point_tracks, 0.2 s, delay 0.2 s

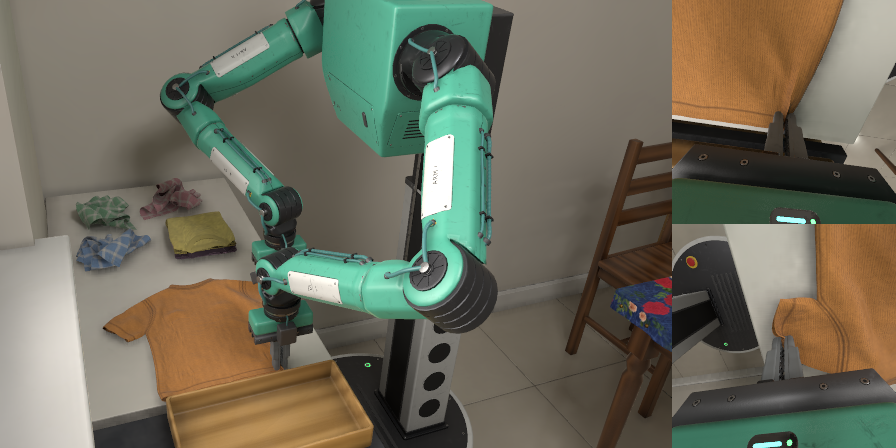R -129 145 1448, -6 87 48, -92 14 -37, 3. L -107 263 1238, -6 87 49, 92 -14 36, 4. Base. Camera 1633, 7 -87 -49
0: (278.5, 241.6, 1.390)
1: (282.2, 286.9, 1.452)
2: (272.5, 288.7, 1.444)
10: (280.2, 310.3, 1.179)
11: (284.7, 359.4, 1.243)
12: (272.8, 362.0, 1.234)
base: (0.000, 0.000, 0.000)

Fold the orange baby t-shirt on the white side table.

0: (276.8, 236.3, 1.382)
1: (280.5, 281.8, 1.445)
2: (271.1, 283.5, 1.437)
10: (279.3, 308.1, 1.175)
11: (284.2, 357.3, 1.238)
12: (272.8, 359.9, 1.230)
